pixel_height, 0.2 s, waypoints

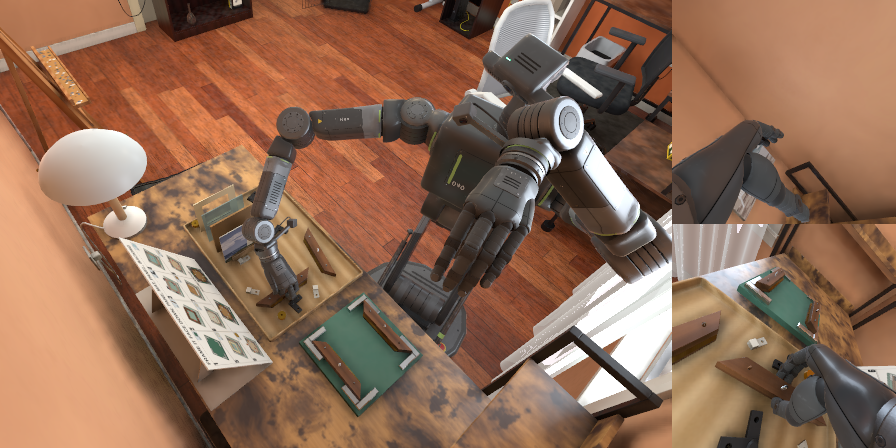R -57 1118 567, 0 100 -1, 64 -1 -77, 24, tips 15 27 124, 23 66 125, 7 66 124, -10 40 59, -21 40 54. L 184 435 267, -33 81 -49, 46 59 67, 96, tips 15 12 123, 21 -106 124, 4 -106 125, -13 -107 122, -28 -104 102. Base. Camera 1145, 7 81 59, 100 -8 0

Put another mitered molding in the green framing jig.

R285286034500500500485t501511498i499494499m500496499r500501499l500501498 L450261710 B500500500
